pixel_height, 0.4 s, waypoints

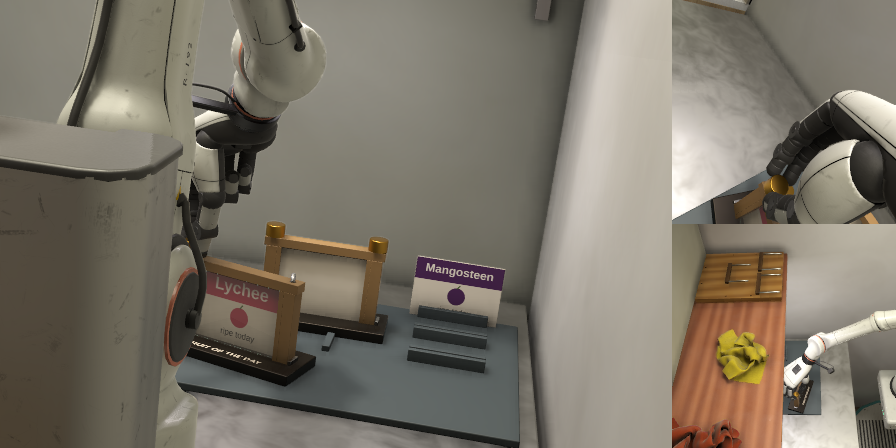R -128 411 1336, -3 100 3, -43 -4 90, 17, tips 21 46 176, 33 84 178, 9 85 178, -14 57 89, -30 56 80. Base. Camera 563, 3 27 96, 99 -12 0

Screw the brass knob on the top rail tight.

R193235152501528499485t501513496i499494498m499492497r500501495l501501496 B500500500
